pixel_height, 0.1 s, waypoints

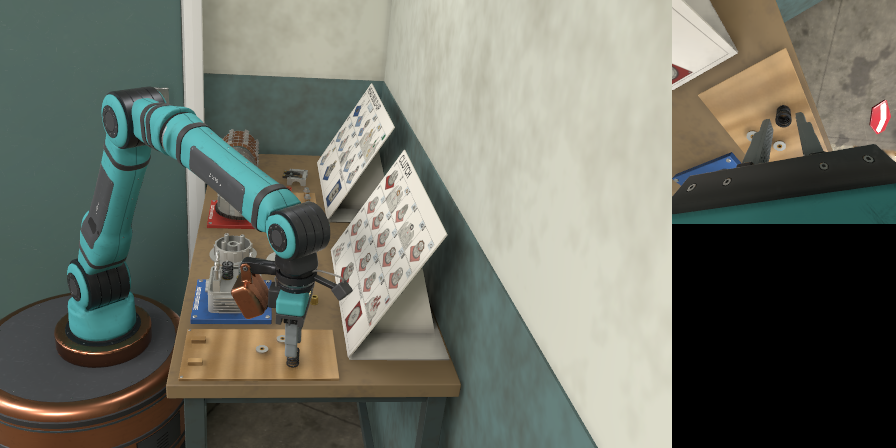R -28 730 1013, 0 100 0, -12 0 -99, 33. Camera 776, 3 44 90, 100 -7 0

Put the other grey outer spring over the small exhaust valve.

R292349031500498500500
